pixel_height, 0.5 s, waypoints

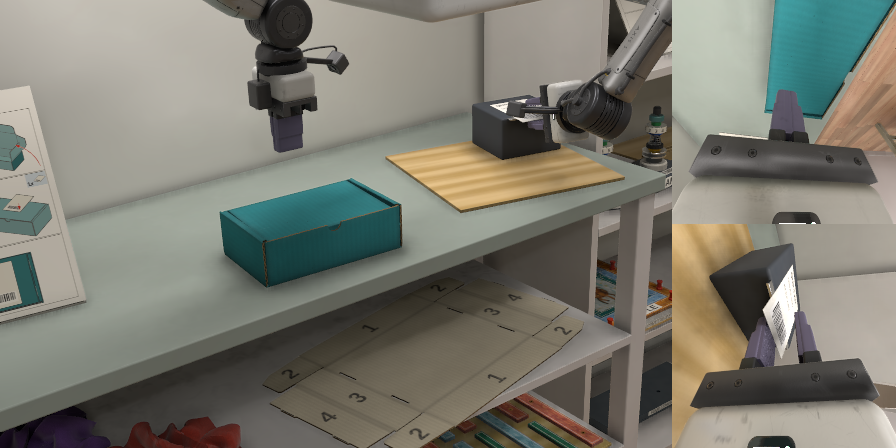R 318 513 1663, -36 26 90, -9 -97 24, 26. L -92 446 1373, 0 100 -1, 50 -1 -87, 0. Base. Camera 603, -2 39 92, 100 5 0

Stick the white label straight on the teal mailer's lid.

R539111091501500499492 L287140157500500500501 B500500500
